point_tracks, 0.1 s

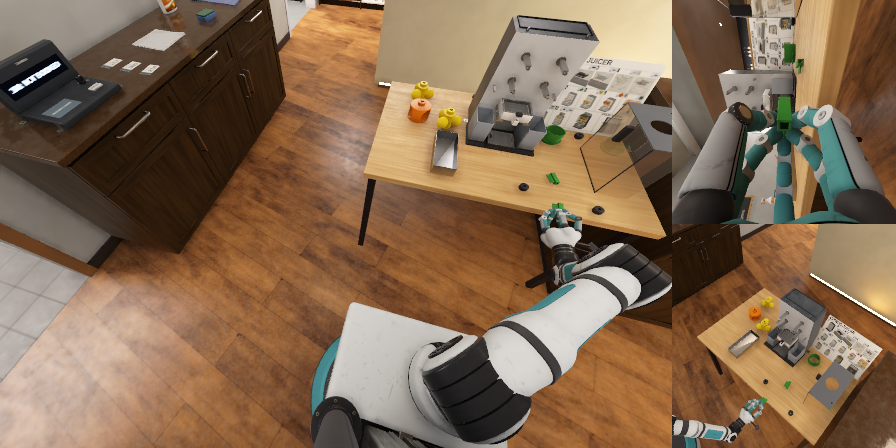R 809 -41 928, 27 -82 50, -78 12 62, 13, tips 0 -22 145, 21 -5 145, 6 5 146, -8 11 145, -6 -3 146. Base. Head 16 58. Camera 816, 0 -53 -85
0: (560.0, 239.8, 0.868)
1: (560.2, 211.3, 0.918)
2: (548.4, 212.6, 0.938)
3: (0.000, -0.022, 0.145)
4: (0.021, -0.005, 0.145)
5: (0.006, 0.005, 0.146)
6: (-0.008, 0.011, 0.145)
7: (-0.006, -0.003, 0.146)
base: (0.000, 0.000, 0.000)
head: (0.280, 1.013)

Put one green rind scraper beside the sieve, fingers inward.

0: (559.8, 239.2, 0.868)
1: (557.8, 210.9, 0.921)
2: (550.5, 211.7, 0.934)
3: (0.000, -0.018, 0.143)
4: (0.015, -0.011, 0.143)
5: (-0.006, 0.000, 0.139)
6: (-0.004, 0.006, 0.142)
7: (0.003, 0.009, 0.138)
